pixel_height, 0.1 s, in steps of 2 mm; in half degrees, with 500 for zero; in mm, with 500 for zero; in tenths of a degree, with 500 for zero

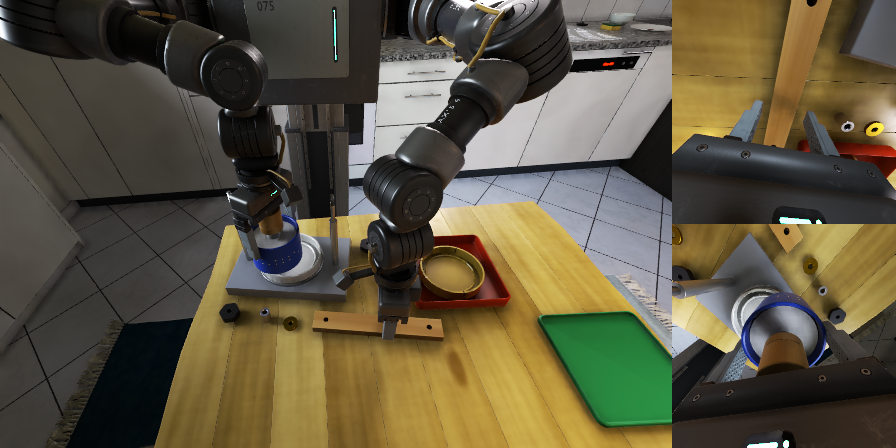R -134 399 422, 0 100 0, -52 0 -86, 99. L 82 514 309, 0 100 0, 10 0 99, 58. Base. Camera 1324, -2 66 75, 100 3 0

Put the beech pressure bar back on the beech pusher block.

R283227456500500500488 L387316406500500500500
